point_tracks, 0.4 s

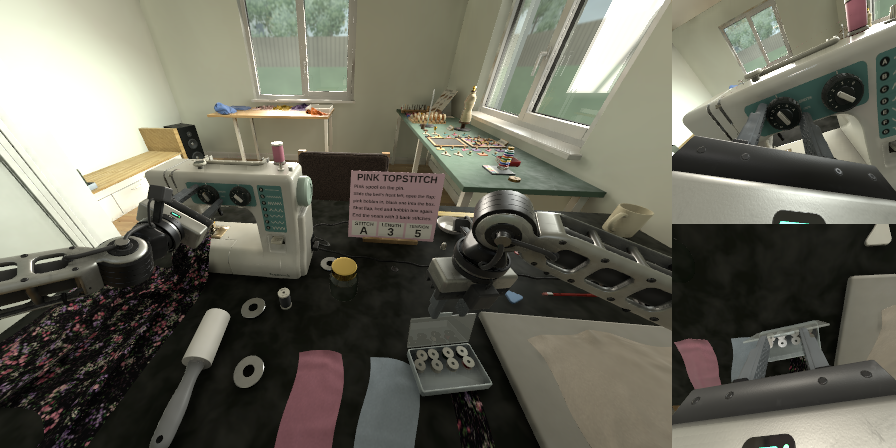R 206 157 411, -1 77 63, 100 -5 7, 42. L -297 -61 510, 10 -56 82, 81 52 26, 47. Base. Head 6 34. Camera 479, 0 -82 -57
0: (473.1, 265.9, 0.335)
1: (430.6, 309.8, 0.409)
2: (463.2, 307.3, 0.414)
10: (167.0, 226.7, 0.412)
11: (218.6, 204.3, 0.519)
12: (190.4, 188.0, 0.502)
base: (0.000, 0.000, 0.000)
head: (0.100, 0.601)

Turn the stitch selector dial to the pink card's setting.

0: (470.6, 271.9, 0.342)
1: (429.2, 313.9, 0.416)
2: (461.3, 311.4, 0.420)
10: (166.3, 226.1, 0.411)
11: (216.1, 196.6, 0.507)
12: (192.4, 195.2, 0.512)
head: (0.100, 0.599)
